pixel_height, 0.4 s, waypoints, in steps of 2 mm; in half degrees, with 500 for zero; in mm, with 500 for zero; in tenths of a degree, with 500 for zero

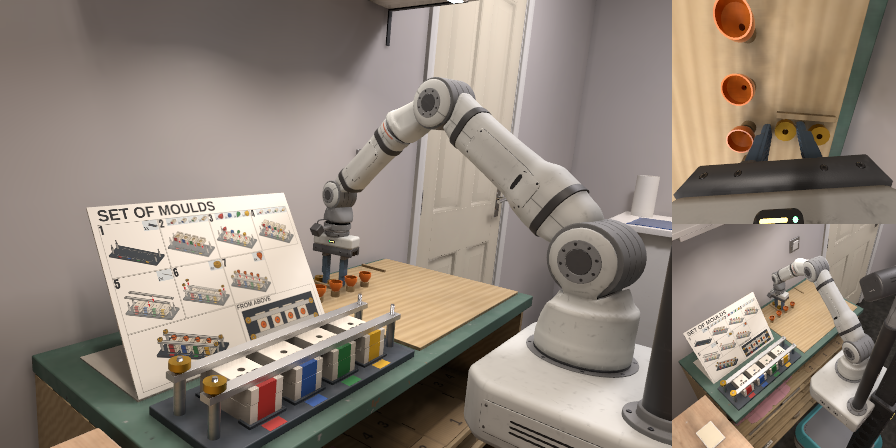R 18 381 1243, 0 100 0, -87 0 50, 35. Base. Camera 1286, 1 18 98, 100 -6 0

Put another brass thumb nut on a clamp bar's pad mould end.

R333280451500500500487 B500500500
